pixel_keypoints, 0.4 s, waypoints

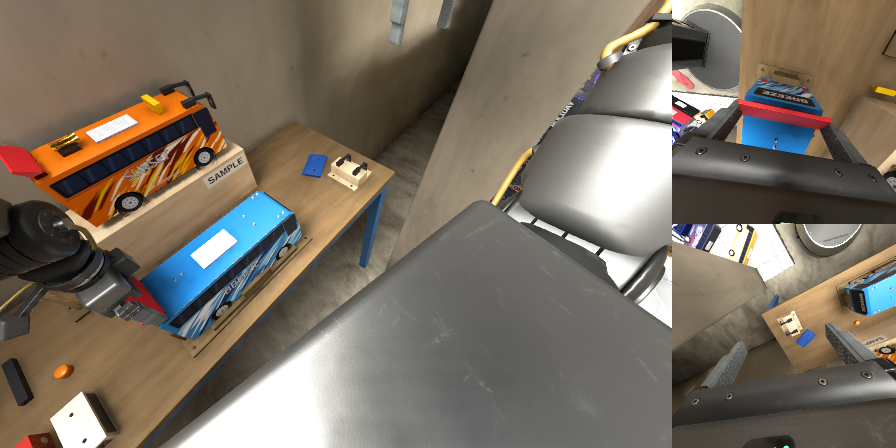R 145 -334 417, 0 56 83, -80 50 -34, 110. L -354 135 446, 0 56 83, -78 -52 35, 107. Base. Camera 630, 0 -56 -83

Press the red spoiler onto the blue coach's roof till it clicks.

L257571522294581512327640522 B500500500
